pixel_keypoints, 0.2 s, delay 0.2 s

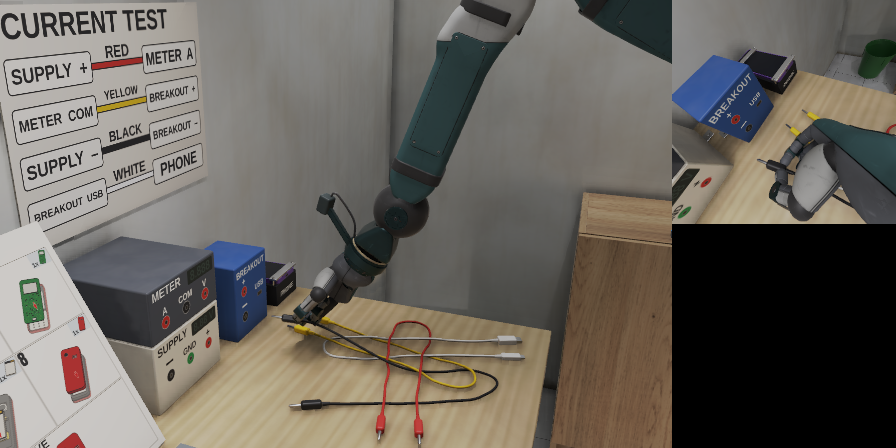R -62 148 950, -71 68 -19, 6 31 95, 1, tips 17 34 106, 18 56 109, 6 45 63. Base. Camera 1330, 0 -94 -33

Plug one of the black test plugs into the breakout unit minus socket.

R502578529442650542444656535t504517490i505483488m500500500
